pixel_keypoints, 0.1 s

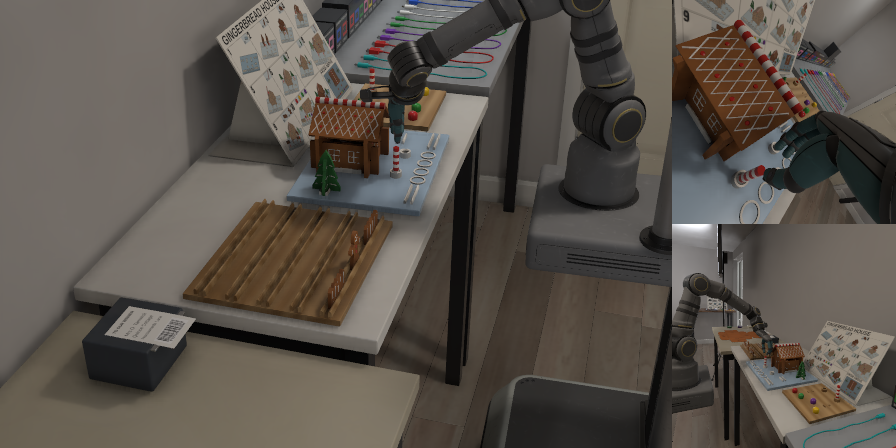R 118 -176 1851, 1 85 53, 0 -53 85, 25, tips 13 21 104, 18 58 105, 3 58 105. Base. Camera 1734, -2 -86 -51

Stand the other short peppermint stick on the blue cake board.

R569247522569340521566325520t500500500i500500500m500500500 B500500500
